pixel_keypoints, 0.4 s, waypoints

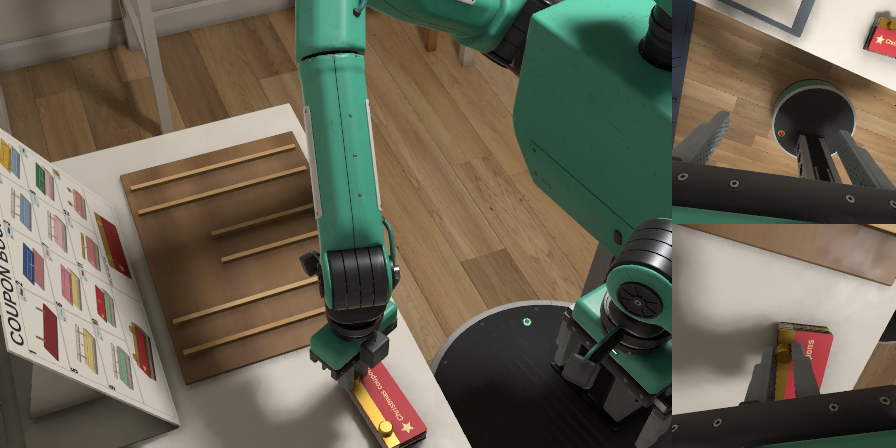R 22 197 1181, 0 66 75, 70 -54 47, 17. L 283 179 945, 0 66 75, -55 -63 56, 110. Base. Camera 1059, 0 -66 -75

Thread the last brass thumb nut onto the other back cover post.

R517646503502742500528706506 L794655500 B500500500
